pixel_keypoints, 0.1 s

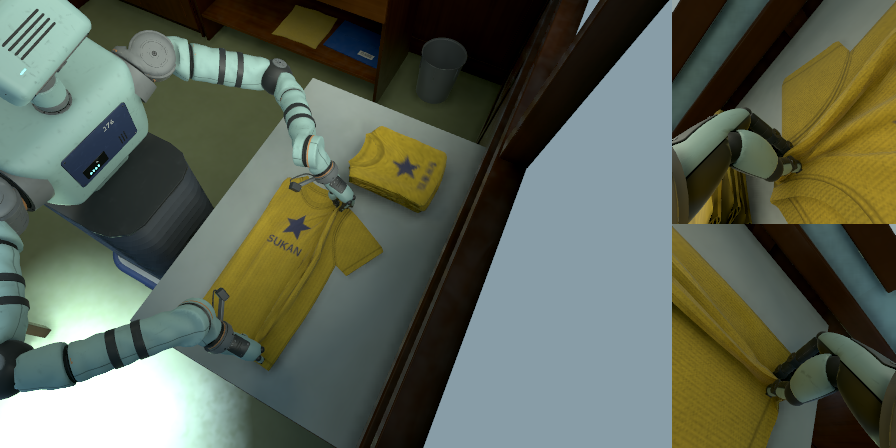R -185 292 854, 0 42 91, 88 43 -20, 0, tips 13 28 105, 18 41 105, 4 41 106. L 15 -45 1014, 0 42 91, -88 -43 20, 0, tips 12 -28 105, 18 -39 105, 3 -39 105. Base. Camera 912, 1 -42 -91

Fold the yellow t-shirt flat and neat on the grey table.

R408678501416686500421690502t507545471i496471481m501484490 L505439499501470500508475500t507455471i495527481m502515490 B500500500
